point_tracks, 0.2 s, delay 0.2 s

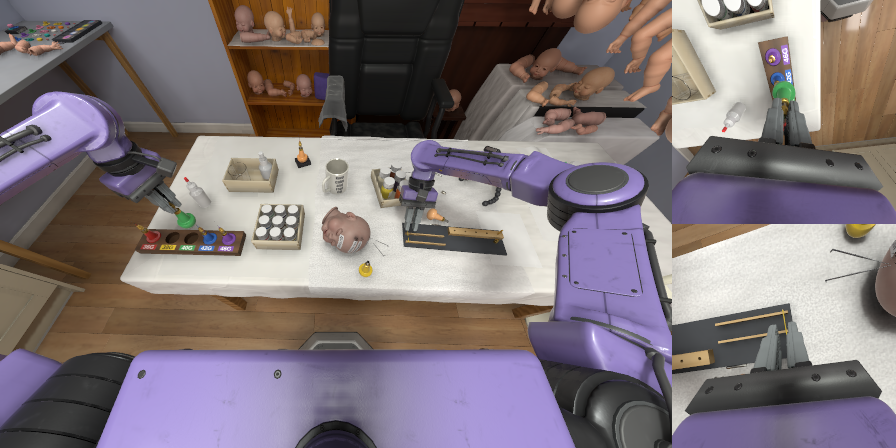R 237 5 706, -5 88 47, -99 -8 6, 14. L -386 -45 521, 1 53 85, -37 79 -49, 10. Base. Head 0 58. Camera 651, 0 -53 -85
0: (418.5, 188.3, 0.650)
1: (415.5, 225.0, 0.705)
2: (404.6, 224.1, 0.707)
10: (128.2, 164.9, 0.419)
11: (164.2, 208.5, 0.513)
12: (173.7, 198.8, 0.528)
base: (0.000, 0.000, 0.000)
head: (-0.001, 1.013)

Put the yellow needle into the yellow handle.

0: (418.5, 188.2, 0.650)
1: (415.4, 225.0, 0.705)
2: (404.5, 224.1, 0.707)
10: (114.7, 168.8, 0.452)
11: (155.4, 207.5, 0.549)
12: (155.0, 201.5, 0.559)
head: (-0.002, 1.011)
